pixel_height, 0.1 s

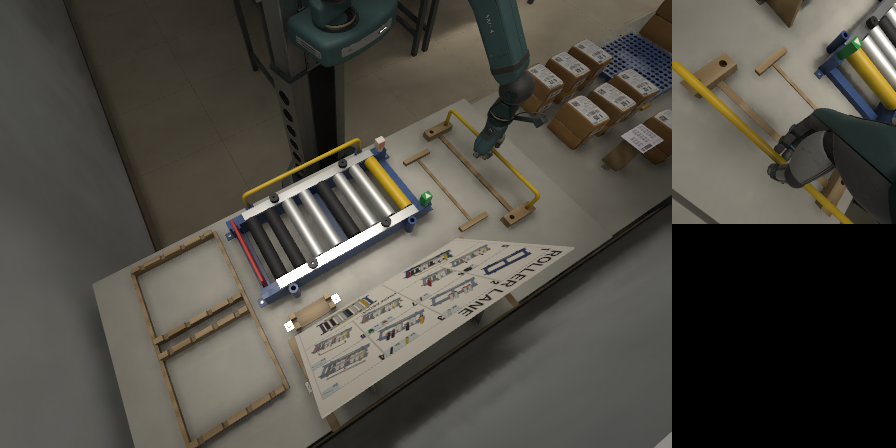R 446 804 637, 51 80 32, -68 60 -43, 15, tips 15 30 124, 21 60 125, 4 60 125. Base. Camera 902, -3 90 44, 100 3 0

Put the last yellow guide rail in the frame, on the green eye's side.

R491149098500500500493t500503500i500495500m500495500 B500500500
